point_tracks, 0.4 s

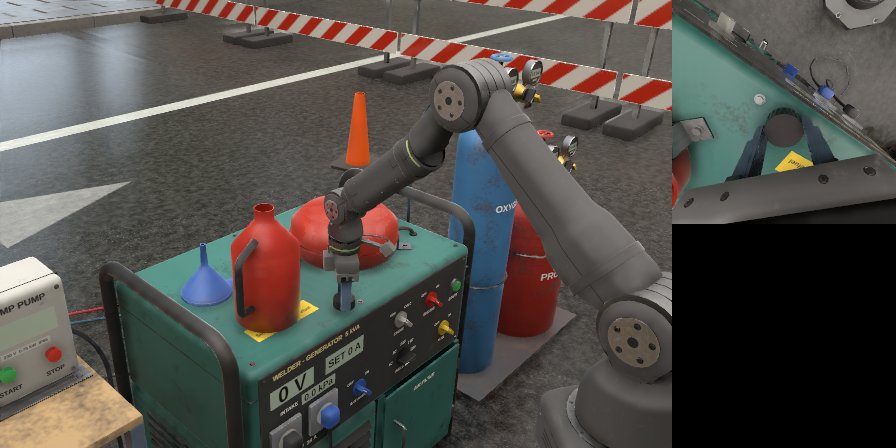R 18 160 1431, -1 89 45, 11 45 -89, 47. Camera 812, 1 -89 -45
0: (343.9, 248.4, 1.376)
1: (341.3, 288.4, 1.460)
2: (344.9, 305.3, 1.401)

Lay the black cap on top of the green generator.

0: (343.9, 251.8, 1.380)
1: (340.7, 289.0, 1.473)
2: (345.4, 311.3, 1.395)
